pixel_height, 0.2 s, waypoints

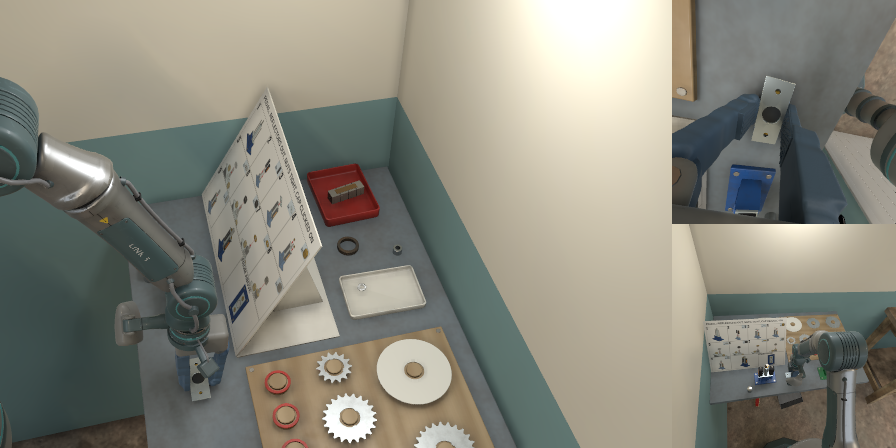R -208 1131 677, -10 99 -3, -96 -11 -25, 31. Base. Camera 1145, 3 73 68, 100 -4 0

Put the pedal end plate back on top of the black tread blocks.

R188375025501500499493 B499500500
